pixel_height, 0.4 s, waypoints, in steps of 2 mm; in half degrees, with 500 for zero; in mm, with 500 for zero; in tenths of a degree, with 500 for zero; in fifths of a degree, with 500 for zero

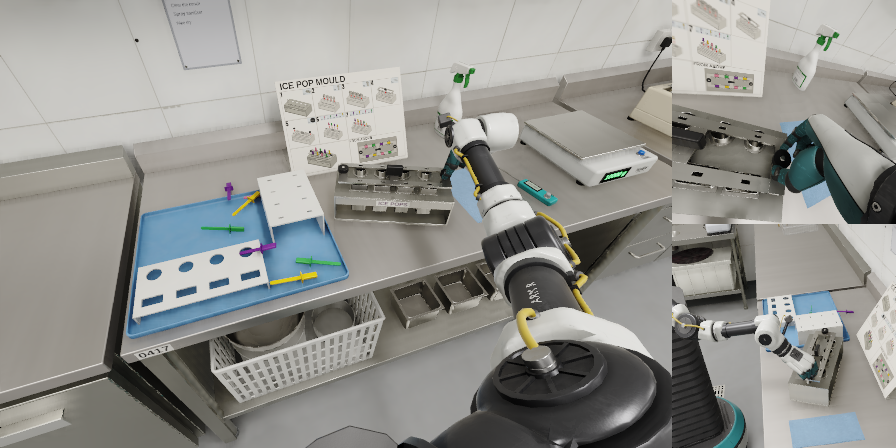R 297 524 728, -25 97 8, 32 0 95, 11, tips 15 28 124, 15 65 125, 6 44 71, -10 40 63, -21 39 57. Base. Head -34 45. Camera 1561, 0 70 71, 100 0 0

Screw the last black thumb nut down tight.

R446171519500519500489t503529489i506470488m500500495r500500496l500501497 B500500500
